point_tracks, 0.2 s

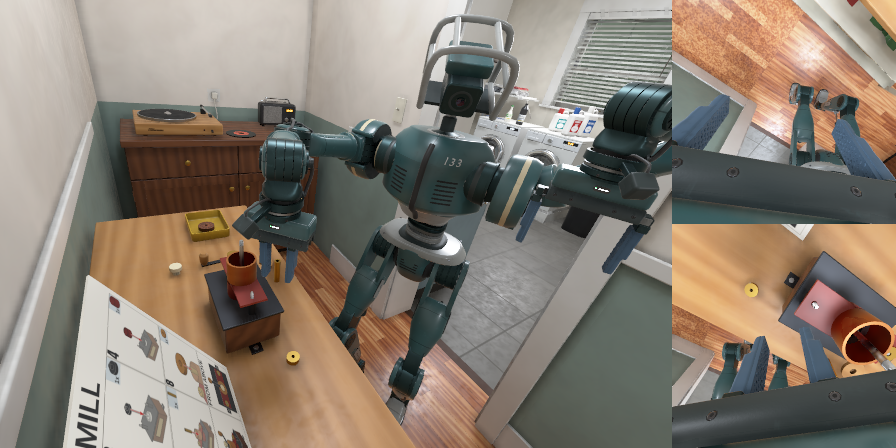R -105 86 550, -14 86 48, -96 -23 14, 34. L 360 38 481, -13 87 47, -82 -36 45, 110. Base. Camera 529, 13 -87 -47
0: (280.1, 212.2, 0.492)
1: (290.8, 274.4, 0.546)
2: (262.9, 266.8, 0.554)
10: (604.2, 175.6, 0.424)
11: (518.0, 231.8, 0.510)
12: (613.0, 264.8, 0.452)
base: (0.000, 0.000, 0.000)

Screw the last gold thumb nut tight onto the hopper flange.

0: (288.7, 236.9, 0.493)
1: (299.5, 292.2, 0.557)
2: (269.4, 293.7, 0.543)
10: (604.3, 175.7, 0.424)
11: (518.1, 231.8, 0.510)
12: (613.1, 264.9, 0.452)
